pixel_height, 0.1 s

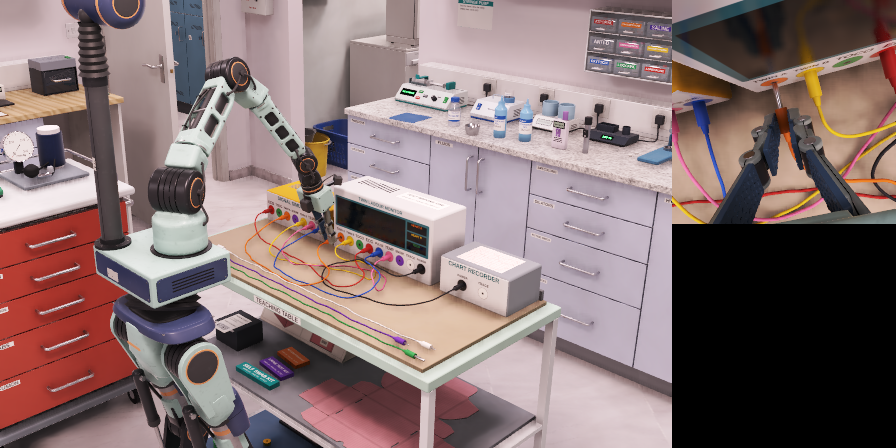R -27 962 2355, 24 94 24, 69 1 -73, 12. Base. Camera 1036, 0 36 93, 100 0 0

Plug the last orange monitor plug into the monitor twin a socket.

R329235074500500500488 B500500500
